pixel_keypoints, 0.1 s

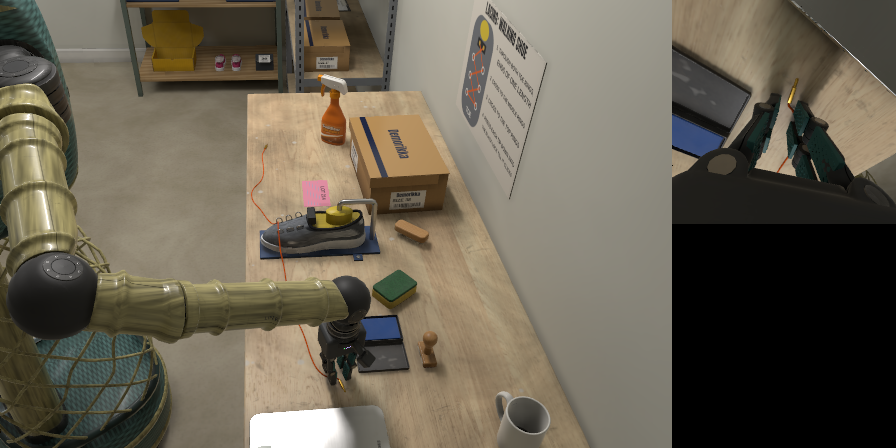R 2 299 1232, -8 70 71, -92 23 -33, 20. Base. Camera 1032, 4 -77 -63

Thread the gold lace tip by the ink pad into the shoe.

R504664502508709502490717502 B500500500
